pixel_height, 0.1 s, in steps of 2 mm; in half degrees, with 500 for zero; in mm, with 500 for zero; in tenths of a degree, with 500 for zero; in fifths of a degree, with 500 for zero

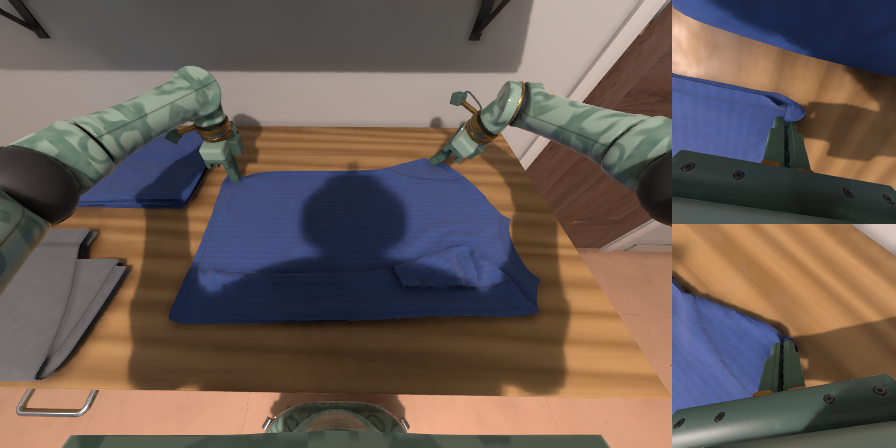R 266 429 520, -39 88 28, 58 0 81, 3. L -258 434 464, 0 100 0, 0 0 100, 2. Base. Head 0 54. Camera 1208, 0 81 58, 100 0 0

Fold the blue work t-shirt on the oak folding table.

R434160389500500500499 L235176386500500500498 B500500500 E500499
